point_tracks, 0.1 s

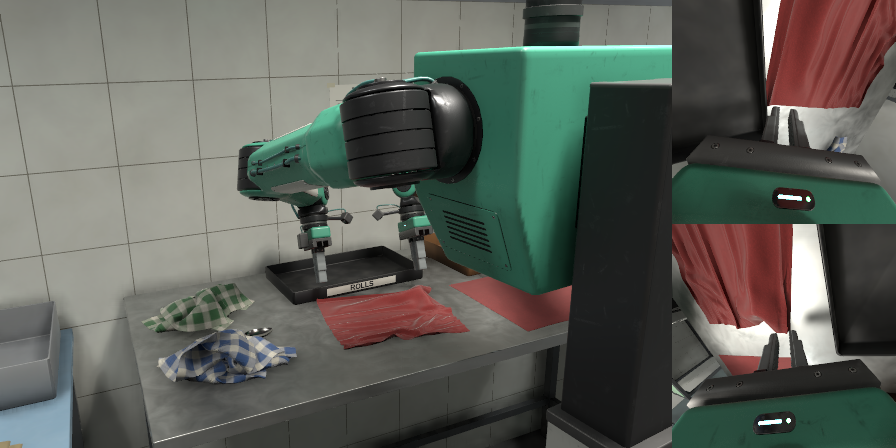R 216 106 1455, 13 99 -10, -26 14 96, 16. L -36 132 1389, 13 99 -10, 26 -13 -96, 14. Base. Camera 567, -3 -96 -27
0: (412.1, 218.2, 1.468)
1: (421.9, 263.8, 1.438)
2: (416.2, 264.7, 1.473)
10: (314.3, 228.5, 1.401)
11: (322.0, 276.6, 1.373)
12: (318.7, 277.1, 1.406)
base: (0.000, 0.000, 0.000)

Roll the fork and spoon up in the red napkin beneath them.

0: (411.7, 217.2, 1.468)
1: (421.6, 262.7, 1.438)
2: (416.0, 263.7, 1.473)
10: (314.2, 227.5, 1.401)
11: (321.9, 275.7, 1.373)
12: (318.7, 276.2, 1.405)
